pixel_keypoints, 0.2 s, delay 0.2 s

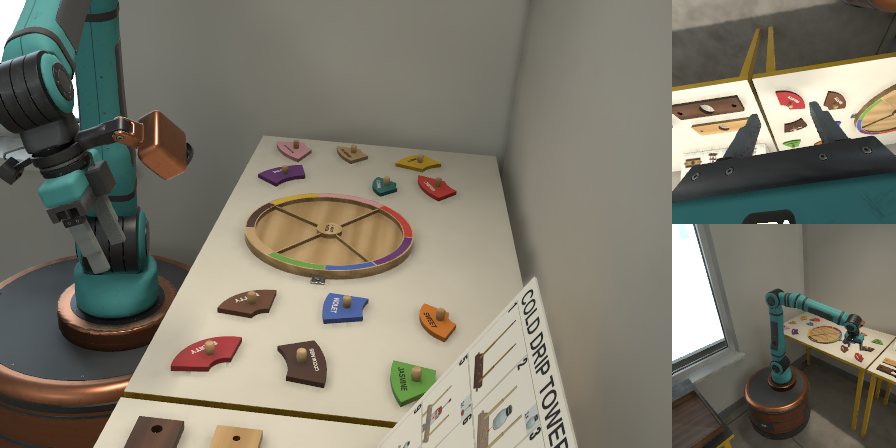R -303 32 1045, 29 86 43, 1 -45 89, 69. Base. Camera 687, 6 -89 -45

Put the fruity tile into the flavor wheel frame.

R258484500316604517312560504 B500500500
